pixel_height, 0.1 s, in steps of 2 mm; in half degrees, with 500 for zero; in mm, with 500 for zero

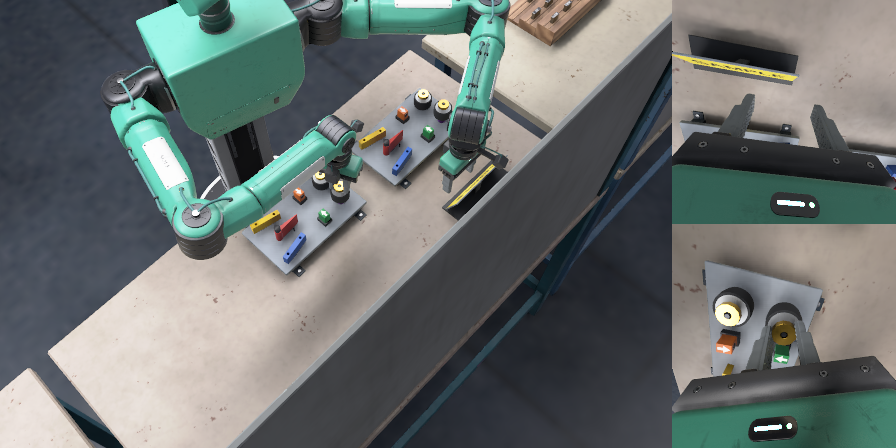R -73 1455 897, -1 100 -1, 93 0 -37, 27. L 215 1413 885, 0 100 0, -71 0 -70, 70. Camera 2420, -5 88 48, 100 6 0

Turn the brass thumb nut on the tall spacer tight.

R339185482500500499496 L457176503
